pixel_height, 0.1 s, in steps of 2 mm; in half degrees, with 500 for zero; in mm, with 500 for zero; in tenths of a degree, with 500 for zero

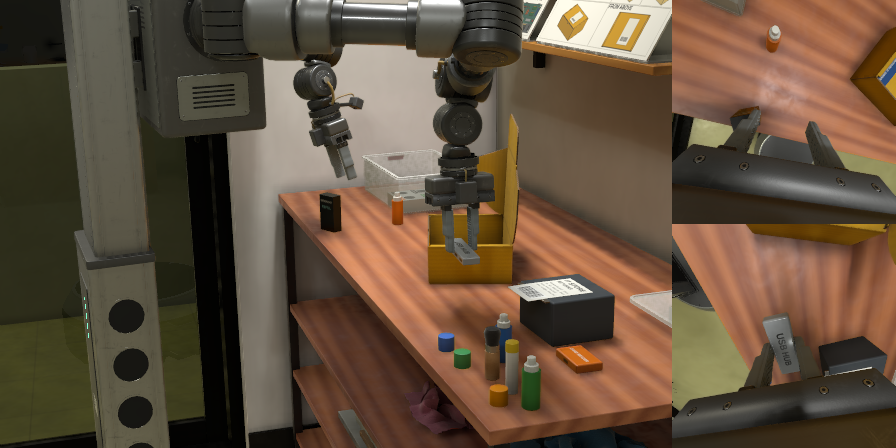R 200 507 1703, 2 99 -10, 97 0 23, 30. L 4 485 2207, 28 96 -3, 33 -13 -93, 64. Base. Camera 1406, -1 26 96, 100 3 0

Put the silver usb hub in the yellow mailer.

R457228455501466498492 L344172461
